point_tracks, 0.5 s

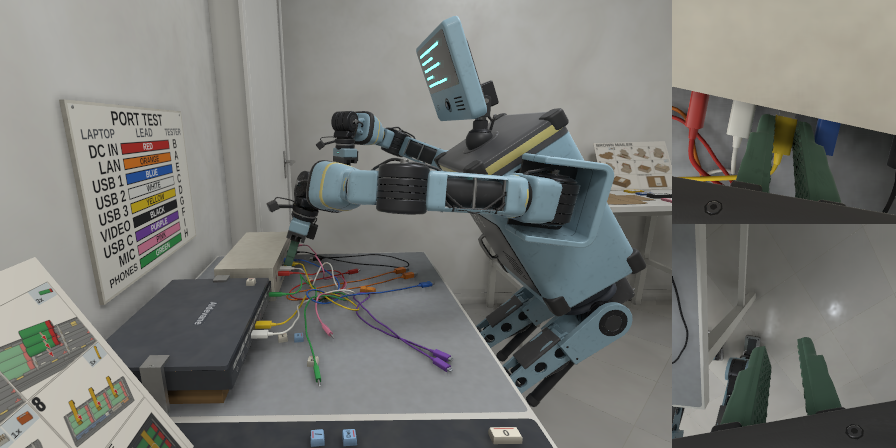R 29 -141 1315, 0 97 23, -33 -22 92, 23. L -124 96 1009, -31 92 22, 1 -23 97, 16. Base. Camera 398, -3 -97 -25
0: (343.7, 147.5, 1.287)
1: (345.6, 183.4, 1.295)
2: (341.2, 181.9, 1.335)
10: (301.6, 217.5, 0.983)
11: (289.4, 256.9, 1.027)
12: (287.6, 261.3, 0.992)
base: (0.000, 0.000, 0.000)

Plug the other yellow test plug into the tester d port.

0: (343.6, 147.6, 1.287)
1: (345.5, 183.4, 1.295)
2: (341.1, 181.9, 1.335)
10: (296.6, 217.8, 0.982)
11: (283.7, 258.1, 1.018)
12: (282.7, 260.5, 0.999)
